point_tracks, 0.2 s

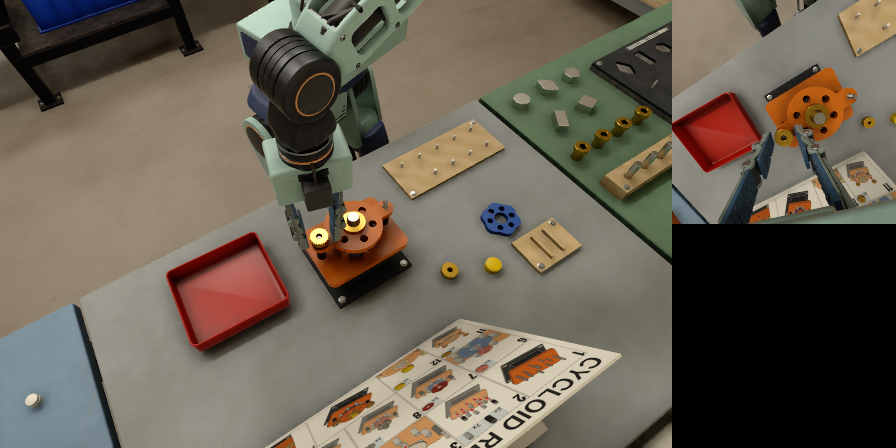R -26 11 636, 4 54 84, 96 -25 11, 38. Base. Camera 682, -4 -53 -85
0: (310.2, 180.8, 0.535)
1: (299.0, 235.3, 0.633)
2: (336.1, 225.5, 0.639)
base: (0.000, 0.000, 0.000)

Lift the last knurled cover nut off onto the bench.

0: (309.5, 181.1, 0.534)
1: (298.4, 235.6, 0.632)
2: (335.5, 225.8, 0.639)
